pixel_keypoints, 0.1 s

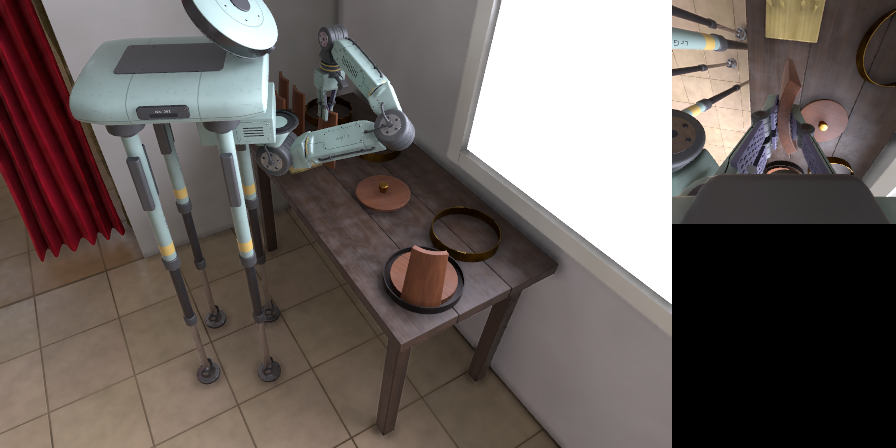R -32 -367 1569, -9 76 65, 82 -31 48, 13. Base. Camera 1103, 1 -73 -69

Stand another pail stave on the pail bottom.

R501293475495346478500345474
